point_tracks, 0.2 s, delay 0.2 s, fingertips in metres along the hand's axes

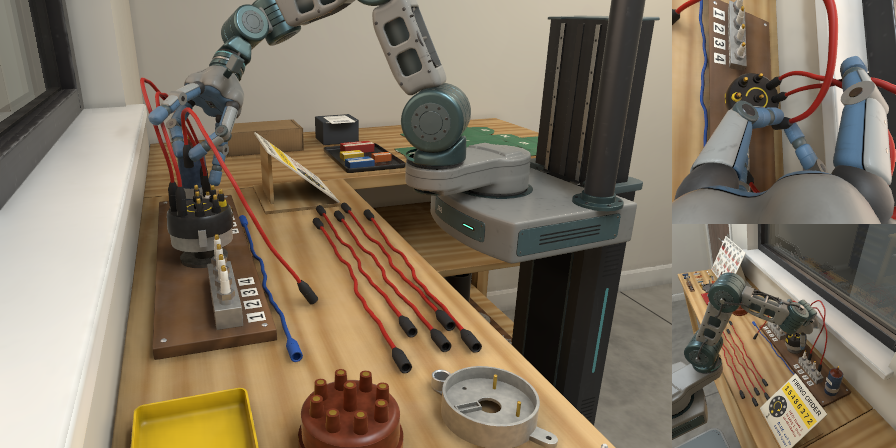R -248 -124 967, -31 89 -33, -91 -18 37, 8, tips 0 -14 156, 99 0 155, 0 14 156, -98 0 156. Base. Camera 1283, -2 -93 -36
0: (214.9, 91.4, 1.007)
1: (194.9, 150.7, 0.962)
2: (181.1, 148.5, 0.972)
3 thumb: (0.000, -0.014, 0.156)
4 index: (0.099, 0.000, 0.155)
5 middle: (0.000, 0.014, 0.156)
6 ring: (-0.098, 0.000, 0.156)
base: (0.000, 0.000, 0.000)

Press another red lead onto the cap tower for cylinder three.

0: (206.9, 105.5, 0.991)
1: (183.8, 166.0, 0.948)
2: (174.0, 164.3, 0.955)
3 thumb: (0.000, 0.009, 0.141)
4 index: (0.098, 0.000, 0.156)
5 middle: (0.000, -0.021, 0.131)
